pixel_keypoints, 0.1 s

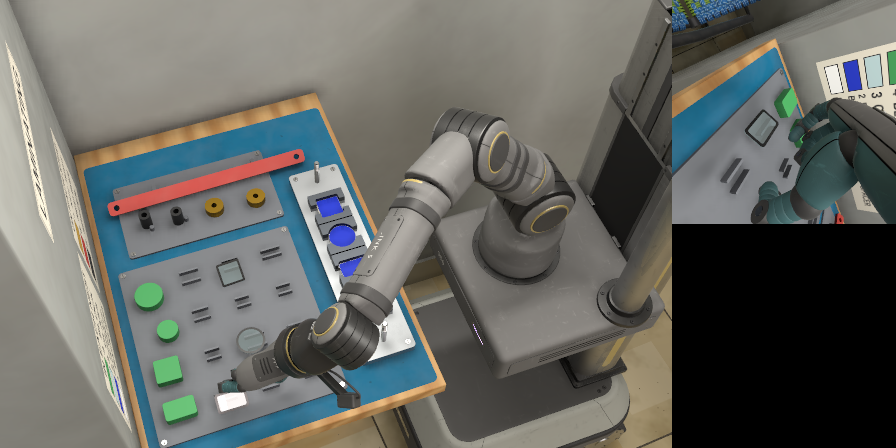R -108 207 1199, -12 19 98, -95 27 -17, 30, tips 13 10 91, 13 69 91, 6 36 63. Base. Camera 1980, 0 -55 -83

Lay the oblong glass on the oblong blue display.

R400772496415749498376766497t500500500i500500500m500500500 B500500500
